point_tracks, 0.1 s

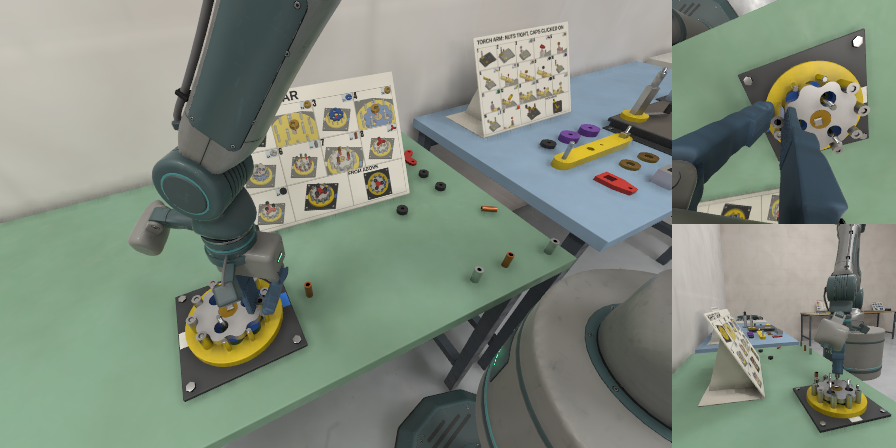R -129 126 483, 2 72 69, -98 -11 15, 14. Camera 499, -4 -72 -69
0: (236.7, 252.7, 0.400)
1: (265.3, 302.9, 0.481)
2: (245.2, 299.8, 0.486)

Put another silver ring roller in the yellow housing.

0: (238.8, 255.4, 0.405)
1: (265.4, 304.5, 0.485)
2: (248.8, 301.9, 0.490)
